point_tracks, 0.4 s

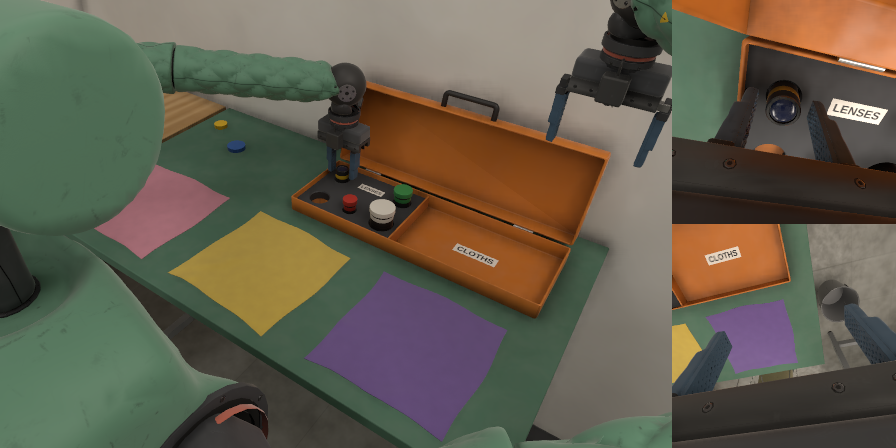R 369 -114 745, -1 78 63, 82 37 -44, 110. L 16 -127 1215, -2 78 63, 82 37 -44, 49. Camera 714, 1 -78 -63
0: (624.6, 60.6, 0.670)
1: (548.6, 129.6, 0.774)
2: (643.7, 157.0, 0.717)
10: (343.0, 122.0, 1.139)
11: (354.1, 173.4, 1.200)
12: (329.6, 163.6, 1.230)

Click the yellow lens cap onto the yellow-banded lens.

0: (624.7, 60.6, 0.670)
1: (548.7, 129.6, 0.773)
2: (643.8, 157.0, 0.716)
10: (332.9, 97.6, 1.125)
11: (344.8, 150.8, 1.185)
12: (320.2, 141.7, 1.215)
